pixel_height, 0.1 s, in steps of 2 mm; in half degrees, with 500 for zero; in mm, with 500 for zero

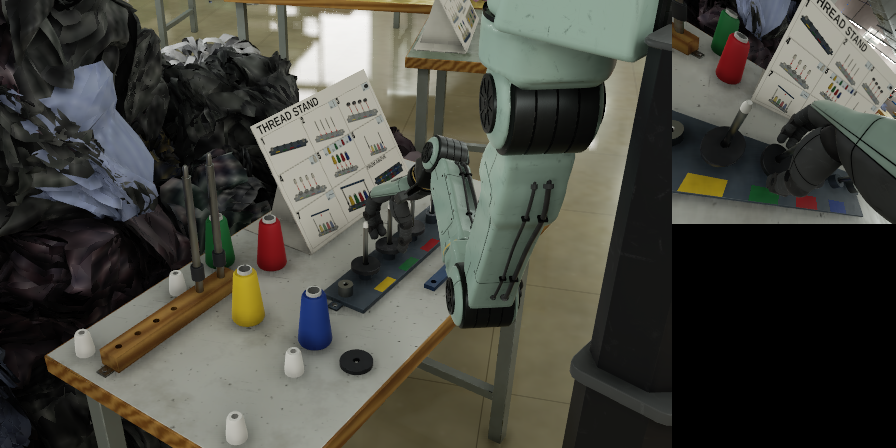R 100 875 1415, -1 100 2, -62 -2 78, 54, tips 19 16 149, 31 89 150, 8 89 150, -13 50 71. Camera 1695, -1 51 86, 100 1 0

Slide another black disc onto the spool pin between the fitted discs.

R388225423500500500508t500495500i500506500m500506500r500500502
